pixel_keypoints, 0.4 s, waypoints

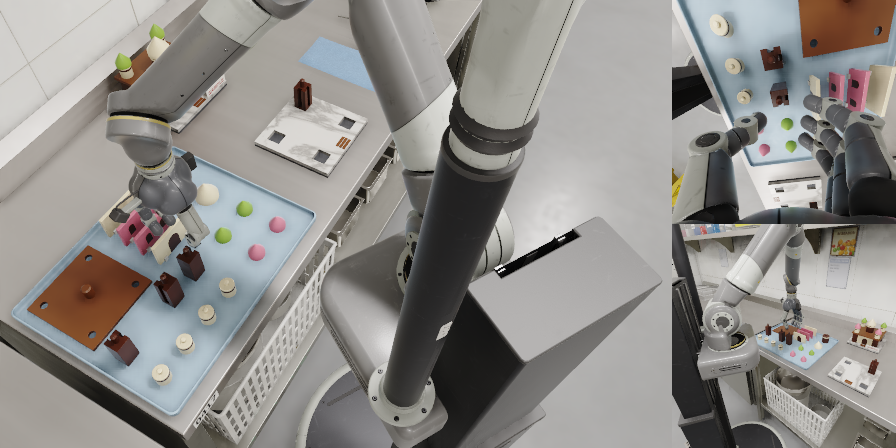R -287 6 1055, -1 56 83, -75 -56 37, 45, tips 0 -35 176, 30 33 178, 0 33 178, -30 33 178. Base. Camera 1031, 1 -56 -83

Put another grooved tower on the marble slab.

R305513483337577489310555481t500500500i500500500m500500500r500500500 B500500500
